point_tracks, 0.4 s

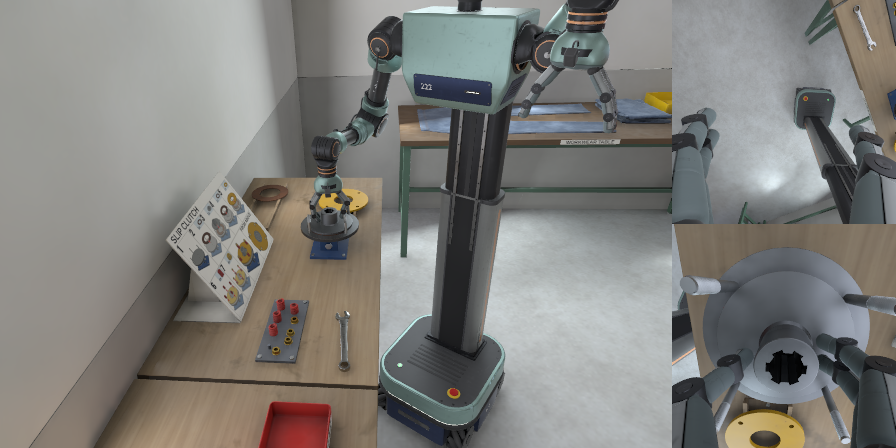R -20 -28 1518, 4 86 50, -100 7 -3, 62, tips 0 -40 145, 12 39 147, -12 39 147. L 422 -197 848, 4 86 50, -79 -28 55, 126, tips 0 75 145, 12 -74 147, -12 -74 147. Base. Camera 1699, -4 -86 -50
0: (327.0, 181.2, 1.458)
1: (341.4, 213.6, 1.519)
2: (316.6, 215.2, 1.517)
3: (0.000, -0.040, 0.145)
4: (0.012, 0.039, 0.147)
5: (-0.012, 0.039, 0.147)
10: (579.5, 46.3, 0.787)
11: (524.6, 109.6, 0.888)
12: (609.3, 121.7, 0.807)
13: (0.000, 0.075, 0.145)
14: (0.012, -0.074, 0.147)
15: (-0.012, -0.074, 0.147)
base: (0.000, 0.000, 0.000)

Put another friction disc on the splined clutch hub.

0: (326.4, 171.4, 1.440)
1: (342.3, 204.5, 1.502)
2: (314.5, 206.3, 1.499)
3: (0.000, -0.044, 0.145)
4: (0.012, 0.044, 0.147)
5: (-0.012, 0.043, 0.147)
10: (579.7, 46.0, 0.787)
11: (524.8, 109.3, 0.888)
12: (609.5, 121.5, 0.807)
